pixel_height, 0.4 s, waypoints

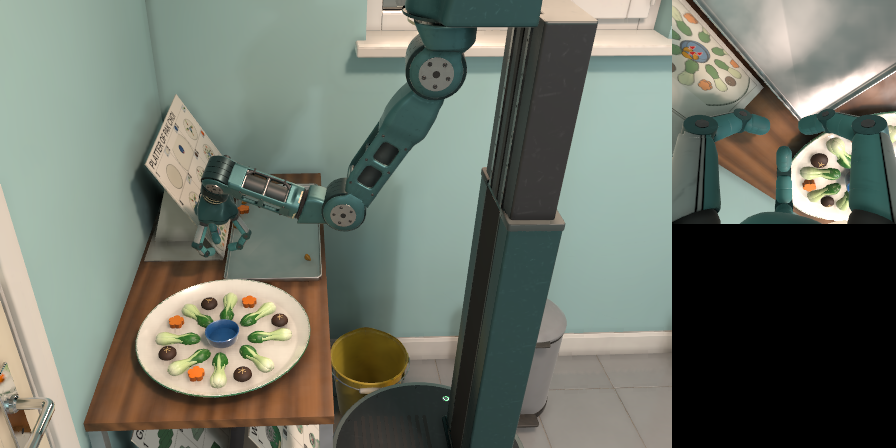R -262 871 1256, 0 100 0, 40 0 -91, 36, tips 0 -26 136, 23 13 136, -23 13 136. Base. Camera 935, 0 54 84, 100 -1 0

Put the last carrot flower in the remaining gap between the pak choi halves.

R235215063501497500500t500500500i500500500m500500500 B500500500
